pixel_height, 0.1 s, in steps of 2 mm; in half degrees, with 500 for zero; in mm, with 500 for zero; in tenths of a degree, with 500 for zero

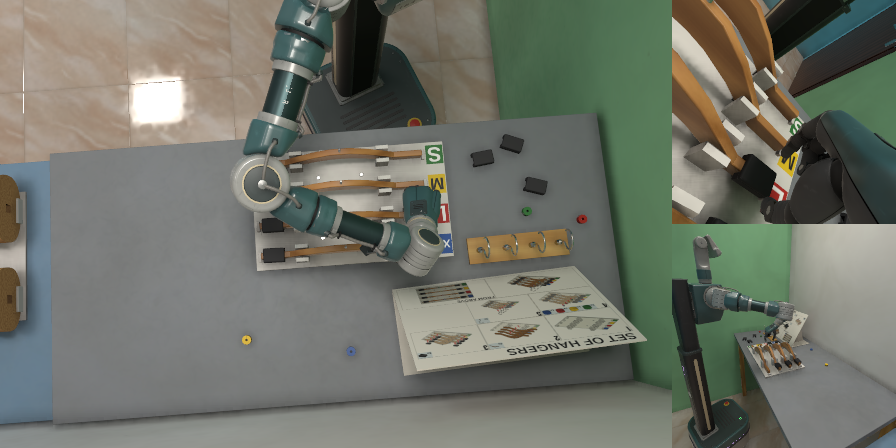R 174 1264 200, 24 97 2, -8 0 100, 30, tips 15 15 124, 15 77 125, 6 43 71, -10 41 61, -22 40 55. Base. Camera 2119, 0 99 13, 100 1 0

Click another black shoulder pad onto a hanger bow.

R436205433500504503499t500500500i500501500m500500502r500498504l501498503 B500500500
